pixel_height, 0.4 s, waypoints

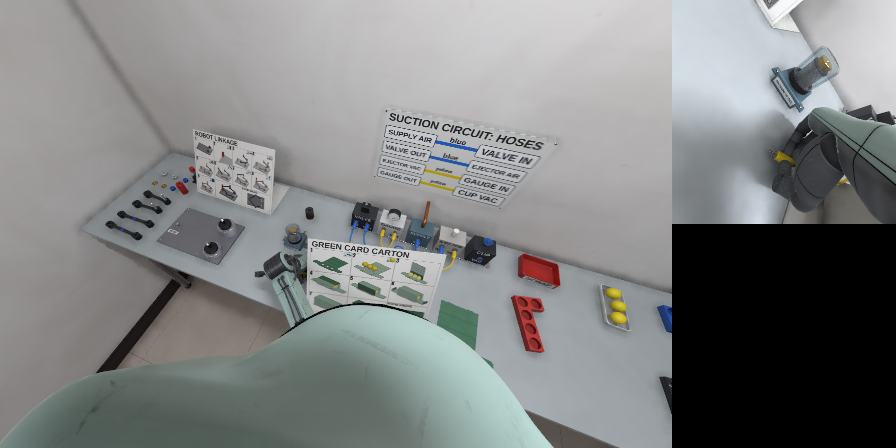R -125 902 389, 20 96 -20, 15 17 97, 0, tips 23 44 127, 24 70 129, 8 53 78, -13 50 69. Base. Head 20 55. Camera 904, 0 82 58, 100 0 0

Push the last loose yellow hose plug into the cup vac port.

R303273011501501500500t502518491i504480488m500501499r500502498 B500500500
